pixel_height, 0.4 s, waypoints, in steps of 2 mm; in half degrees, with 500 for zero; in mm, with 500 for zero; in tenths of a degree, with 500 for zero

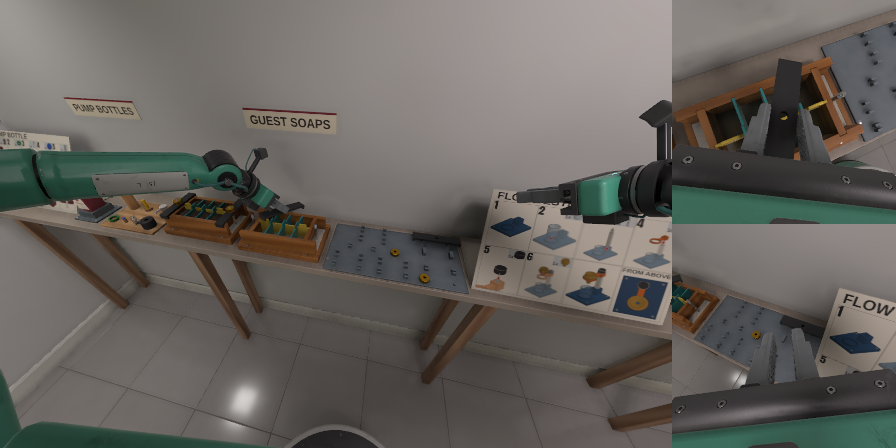R 359 229 349, -29 57 77, 94 0 35, 18. L -167 398 548, 42 79 44, 73 0 -69, 29. Base. Camera 1351, 0 65 76, 100 0 0

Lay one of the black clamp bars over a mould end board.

R529194561 L252205472515454490472 B500500500
